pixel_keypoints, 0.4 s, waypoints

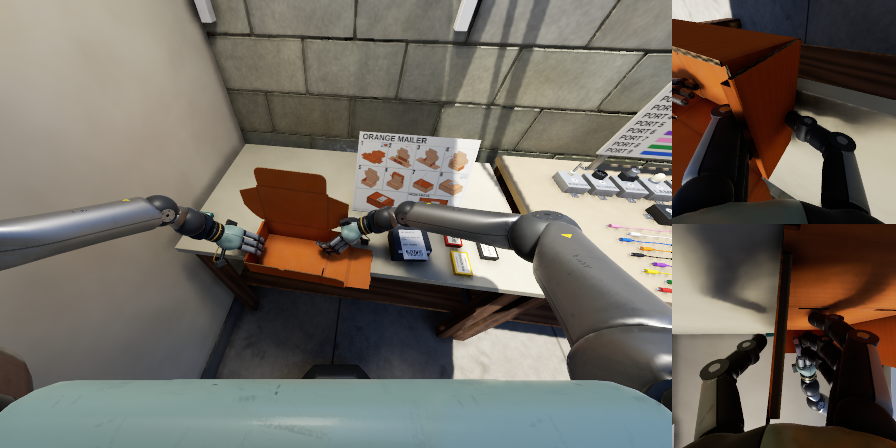R -40 51 795, -83 29 47, -4 82 -57, 40, tips 0 -30 145, 23 36 148, 0 28 147, -23 28 146. L -276 85 778, 51 39 77, -86 12 50, 3, tips 0 10 140, 23 -12 146, 0 -11 148, -23 -13 148. Base. Head 0 52. Camera 1494, 0 -62 -79

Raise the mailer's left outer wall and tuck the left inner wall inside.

R516499525488506516488524525t500500500i500485498m500500500r500500500 L390517501419534499422534507t500497499i500503499m500510496r500511495 B500500500
